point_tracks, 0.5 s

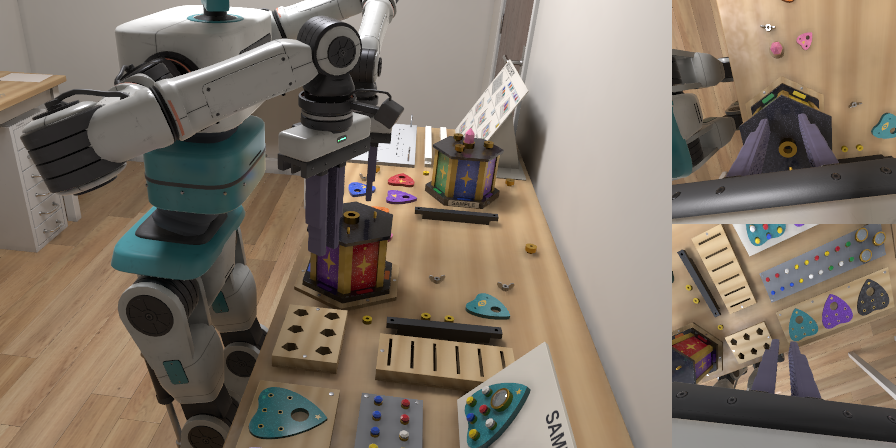R -17 24 815, -3 89 46, -62 34 -71, 16. L 39 -64 1230, -4 89 46, 99 8 -8, 45. Base. Camera 683, 4 -89 -46
0: (324.7, 157.4, 0.760)
1: (330.7, 235.7, 0.827)
2: (314.0, 245.2, 0.802)
10: (357.0, 135.9, 1.175)
11: (369.8, 193.0, 1.227)
12: (338.0, 190.6, 1.233)
base: (0.000, 0.000, 0.000)

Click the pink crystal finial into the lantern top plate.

0: (324.7, 157.1, 0.760)
1: (330.7, 235.4, 0.828)
2: (314.0, 245.0, 0.802)
10: (359.9, 146.7, 1.304)
11: (370.6, 197.4, 1.359)
12: (343.0, 196.2, 1.359)
